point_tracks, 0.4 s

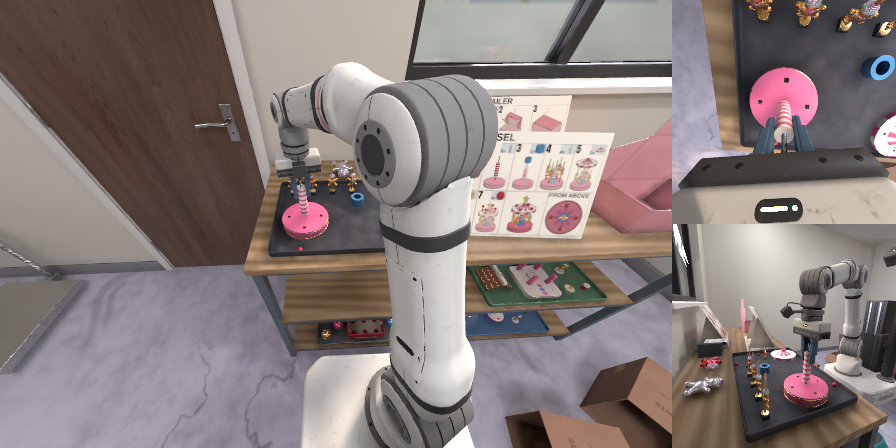R -97 -90 642, 0 71 71, 97 -17 17, 23. Base. Camera 518, 0 -71 -71
0: (295.7, 152.8, 0.557)
1: (293.5, 192.8, 0.638)
2: (308.4, 190.5, 0.645)
base: (0.000, 0.000, 0.000)

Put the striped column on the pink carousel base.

0: (296.2, 156.4, 0.563)
1: (295.7, 195.3, 0.645)
2: (307.0, 193.5, 0.651)
